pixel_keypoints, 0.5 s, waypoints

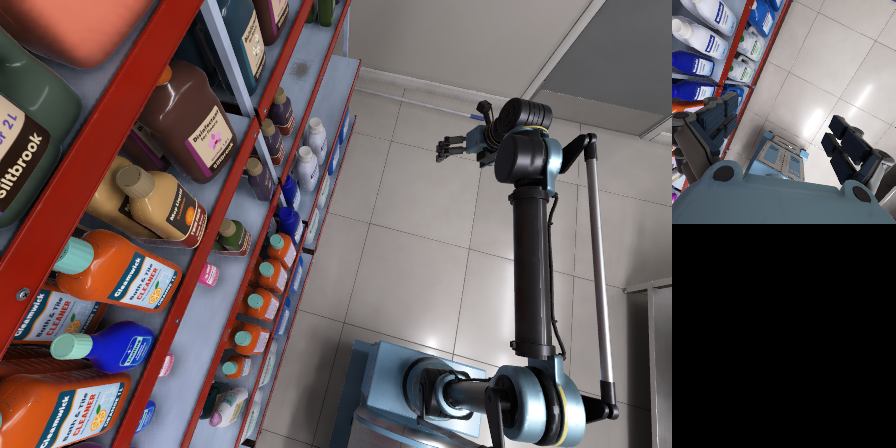R 346 -186 962, -18 12 98, 98 9 17, 120. Camera 1959, 0 -34 -94

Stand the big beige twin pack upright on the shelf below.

R636398420580407404620402438
